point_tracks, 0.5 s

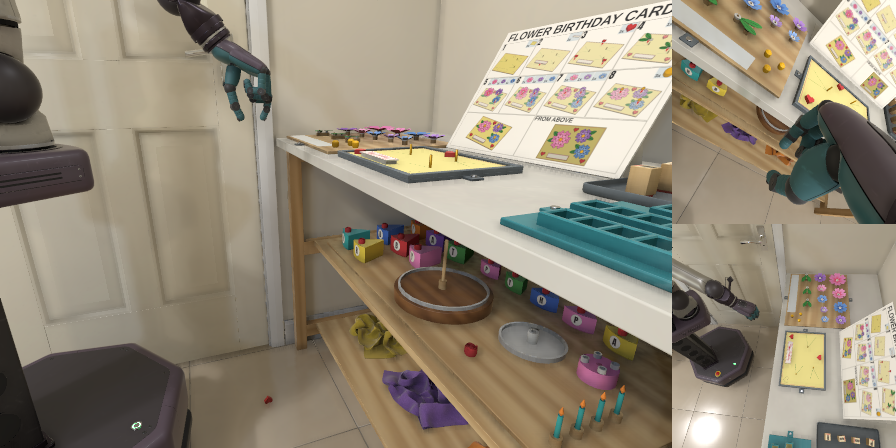R -170 -223 777, 1 95 31, 95 -10 30, 17, tips 15 25 124, 15 70 125, 6 44 74, -10 40 66, -22 39 60. Base. Camera 901, 0 -95 -31
0: (246.2, 48.2, 0.740)
1: (241.5, 113.1, 0.771)
2: (259.9, 112.8, 0.782)
3: (0.015, 0.025, 0.124)
4: (0.015, 0.070, 0.125)
5: (0.006, 0.044, 0.074)
6: (-0.010, 0.040, 0.066)
7: (-0.022, 0.039, 0.060)
base: (0.000, 0.000, 0.000)

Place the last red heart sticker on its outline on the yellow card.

0: (246.6, 55.4, 0.743)
1: (242.0, 119.8, 0.775)
2: (260.2, 119.4, 0.786)
3: (0.015, 0.026, 0.124)
4: (0.015, 0.069, 0.125)
6: (-0.010, 0.040, 0.065)
7: (-0.021, 0.039, 0.060)
